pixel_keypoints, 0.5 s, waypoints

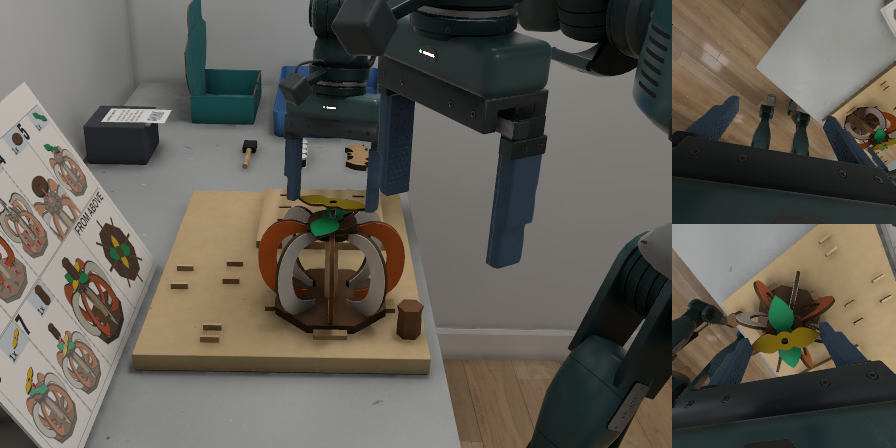R -4 -34 948, -6 96 29, -94 -15 32, 88. L 73 -10 534, -2 90 44, -50 -39 77, 110. Base. Camera 563, 2 -90 -44

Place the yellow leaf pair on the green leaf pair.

R501320506534479507458461504 L624205500 B500500500
